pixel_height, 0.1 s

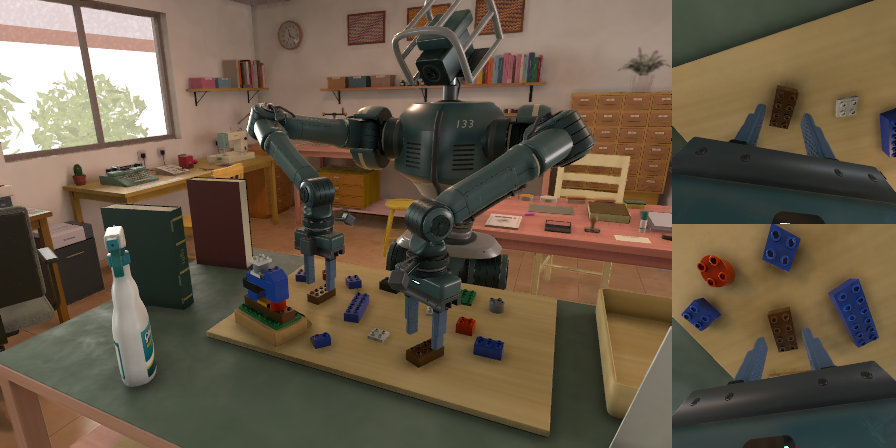R -47 417 913, -1 100 -1, 77 0 -64, 50. L 144 412 673, 0 100 0, -57 0 82, 50. Base. Camera 474, -1 29 96, 100 3 0

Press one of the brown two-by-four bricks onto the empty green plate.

R319280057 L424333061500500500500 B500500500
